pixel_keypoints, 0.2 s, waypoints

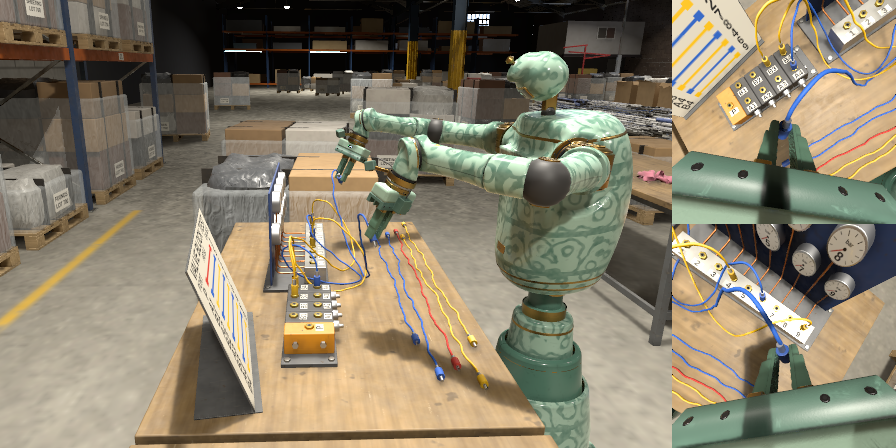R 17 -162 1833, -41 90 14, -73 -42 54, 15. L 88 21 1248, -41 84 34, 66 2 75, 15. Base. Camera 610, 1 -96 -28

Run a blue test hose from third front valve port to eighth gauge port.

R510380501494428498490424494 L544444503519503503514504511 B500500500
